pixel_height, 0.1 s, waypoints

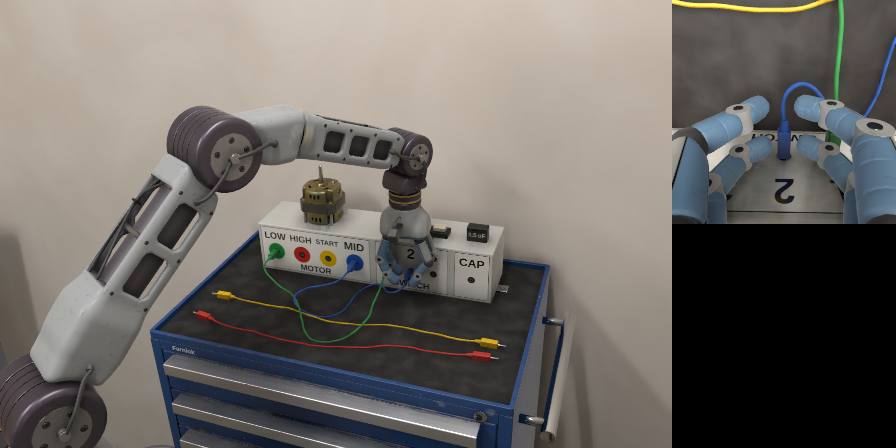R 94 676 1129, 0 100 -1, -94 0 33, 19, tips 19 -19 146, 18 16 146, -18 18 146, -18 -18 146. Camera 737, -3 44 90, 100 6 0

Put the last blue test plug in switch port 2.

R393268081500501500518t500493500i500510501m500509501r500491501
